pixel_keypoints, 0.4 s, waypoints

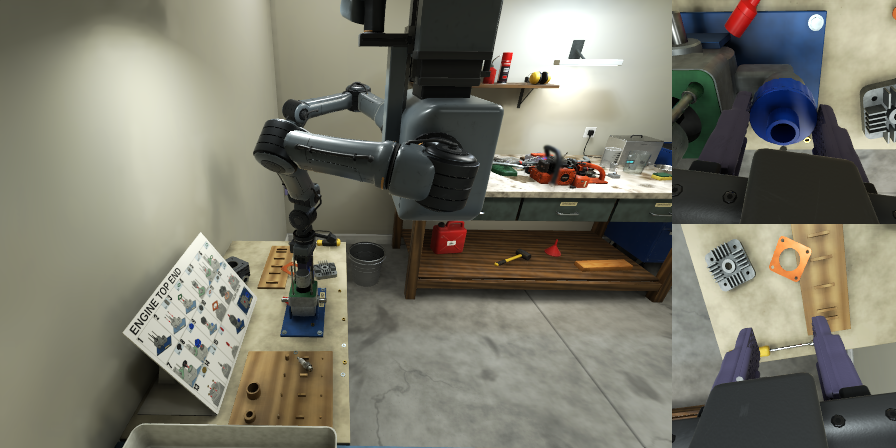R -155 -120 1247, 0 98 22, -100 -1 1, 46. L -100 161 1125, 0 89 46, 21 -45 87, 53. Base. Camera 772, 0 -89 -46

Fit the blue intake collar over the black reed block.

R457402500 L468524500474559505464581495 B500500500
